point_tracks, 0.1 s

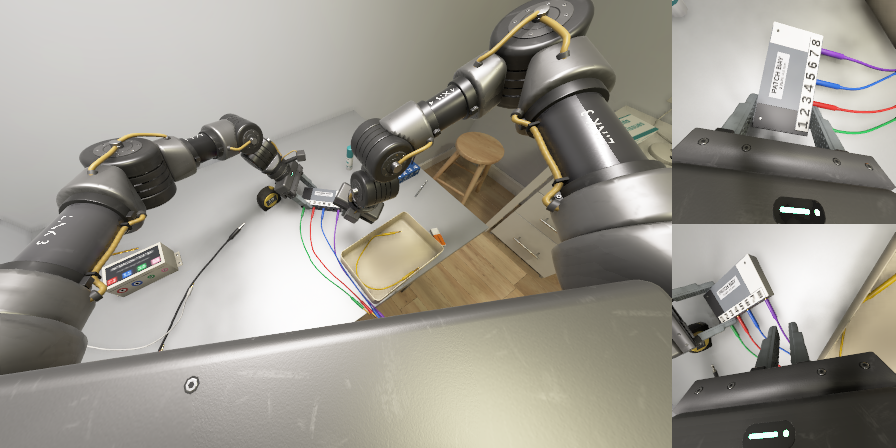R 36 -28 633, -18 23 96, 88 46 6, 15. L -85 -92 744, 60 49 64, -14 84 -52, 70. Base. Head -8 58. Camera 608, 0 -52 -85
0: (359.9, 199.4, 0.518)
1: (342.3, 210.4, 0.632)
2: (353.1, 216.1, 0.634)
10: (282.3, 172.6, 0.667)
11: (306.5, 206.3, 0.720)
12: (311.9, 185.2, 0.767)
base: (0.000, 0.000, 0.000)
head: (-0.138, 1.020)

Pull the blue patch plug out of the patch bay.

0: (351.1, 197.8, 0.531)
1: (330.8, 208.3, 0.639)
2: (341.7, 213.0, 0.646)
10: (282.6, 173.8, 0.672)
11: (307.0, 206.0, 0.727)
12: (311.8, 187.2, 0.769)
head: (-0.137, 1.020)
